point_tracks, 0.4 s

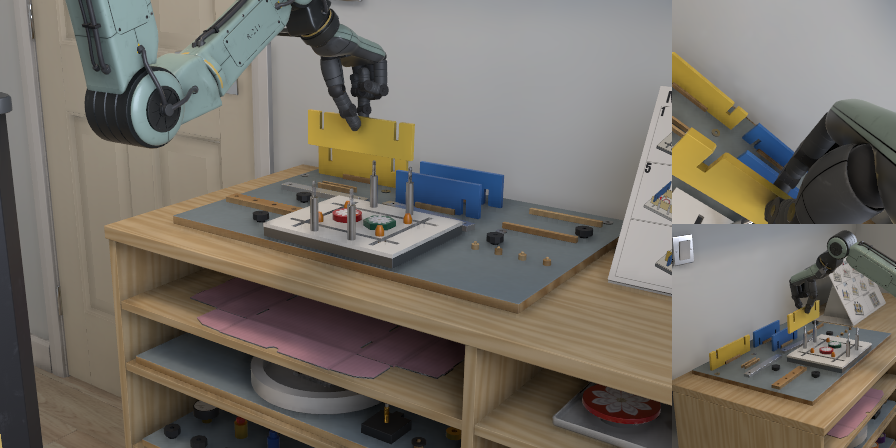R 39 -175 1543, 19 94 27, 67 -32 67, 0, tips 19 44 148, 22 66 150, 8 54 76, -13 52 67. Base. Camera 495, 0 -95 -31
0: (344.9, 44.3, 1.511)
1: (354.6, 118.2, 1.536)
2: (362.5, 115.2, 1.549)
3: (0.019, 0.044, 0.148)
4: (0.022, 0.066, 0.150)
5: (0.008, 0.054, 0.076)
6: (-0.013, 0.052, 0.067)
base: (0.000, 0.000, 0.000)

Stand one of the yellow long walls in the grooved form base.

0: (368.7, 87.2, 1.487)
1: (378.1, 161.6, 1.511)
2: (386.0, 158.2, 1.524)
3: (0.021, 0.056, 0.145)
4: (0.024, 0.055, 0.146)
5: (0.008, 0.053, 0.076)
6: (-0.013, 0.052, 0.068)
